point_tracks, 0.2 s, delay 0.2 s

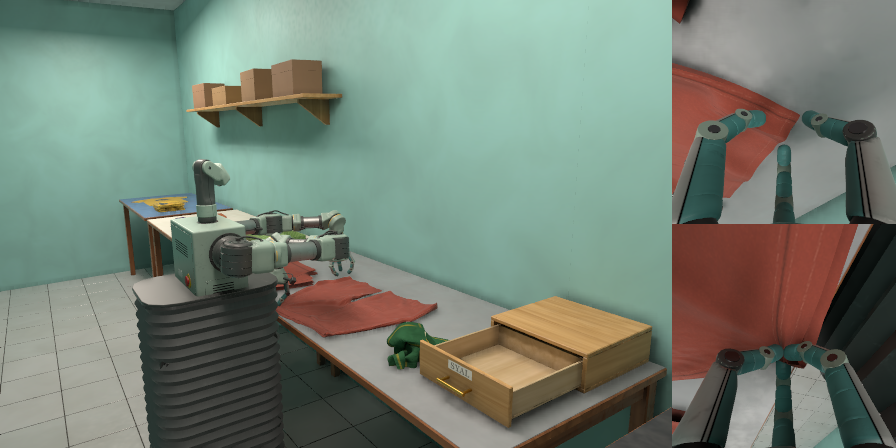R -233 310 1919, -3 98 20, -93 4 -36, 2, tips 0 -10 143, 8 4 143, -8 4 143. L 27 212 2248, 13 96 26, -20 -23 95, 48, tips 0 32 146, 28 -16 147, -28 -16 147. Base. Camera 691, -3 -98 -20
0: (274.9, 273.4, 1.895)
1: (277.5, 302.9, 1.923)
2: (271.9, 303.5, 1.915)
3: (0.000, -0.010, 0.143)
4: (0.008, 0.004, 0.143)
5: (-0.008, 0.004, 0.143)
10: (337.5, 244.8, 2.217)
11: (339.4, 267.5, 2.280)
12: (342.6, 272.3, 2.216)
13: (0.000, 0.032, 0.146)
14: (0.028, -0.016, 0.147)
15: (-0.028, -0.016, 0.147)
base: (0.000, 0.000, 0.000)

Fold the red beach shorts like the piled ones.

0: (274.9, 273.7, 1.896)
1: (280.6, 302.9, 1.928)
2: (268.5, 304.1, 1.910)
3: (0.000, 0.015, 0.127)
4: (-0.022, -0.013, 0.115)
5: (0.023, -0.013, 0.114)
10: (337.7, 247.0, 2.217)
11: (337.8, 270.4, 2.274)
12: (340.8, 274.7, 2.211)
14: (0.027, -0.015, 0.147)
15: (-0.027, -0.016, 0.147)
